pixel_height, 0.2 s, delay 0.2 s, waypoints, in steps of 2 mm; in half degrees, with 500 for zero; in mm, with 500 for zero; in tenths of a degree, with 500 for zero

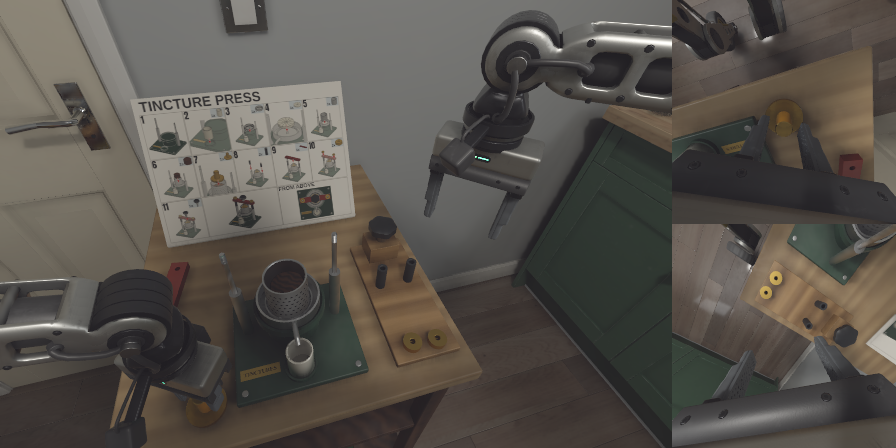R 174 299 336, 0 100 0, -87 0 50, 78. L -186 473 167, 0 100 0, -97 0 26, 39. Base. Camera 1316, 0 68 73, 100 0 0

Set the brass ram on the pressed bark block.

R461216509500499500500 L200396419500500500500 B499500500
